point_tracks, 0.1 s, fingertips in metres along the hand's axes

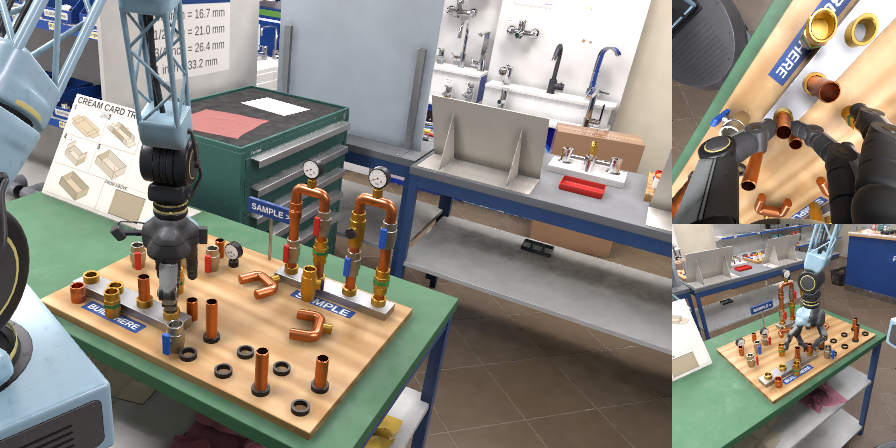R -314 139 1129, -11 89 43, -13 -44 89, 15, tips 0 -21 175, 30 94 176, 0 17 178, -30 95 176. Base. Camera 718, 9 -90 -42
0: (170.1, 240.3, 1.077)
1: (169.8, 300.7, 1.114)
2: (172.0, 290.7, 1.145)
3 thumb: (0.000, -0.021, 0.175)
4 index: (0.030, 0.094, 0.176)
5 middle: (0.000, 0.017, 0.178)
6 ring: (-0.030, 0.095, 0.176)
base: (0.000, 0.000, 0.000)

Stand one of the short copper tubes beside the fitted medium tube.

0: (170.2, 241.8, 1.079)
1: (170.3, 300.0, 1.122)
2: (171.6, 294.0, 1.140)
3 thumb: (0.000, 0.005, 0.162)
5 middle: (0.000, -0.025, 0.154)
